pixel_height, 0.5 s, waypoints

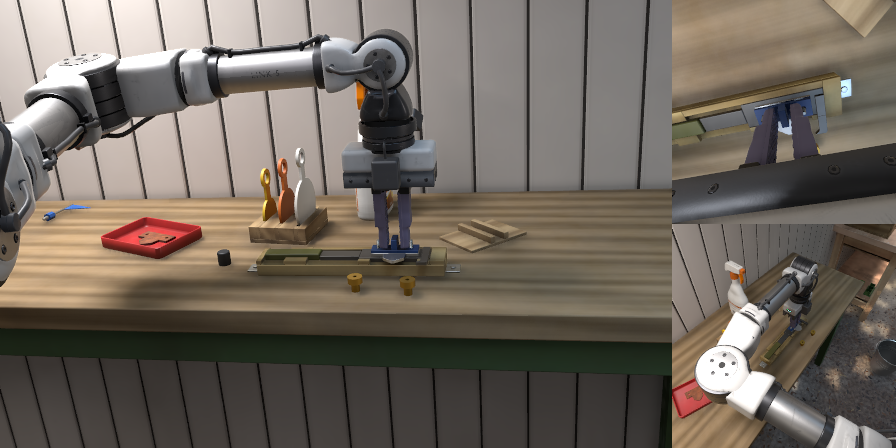R 43 355 894, 0 100 0, 98 0 -20, 15. Base. Camera 401, -3 35 94, 100 9 0

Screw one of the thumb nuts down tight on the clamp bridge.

R391223064500473500514 B500500500
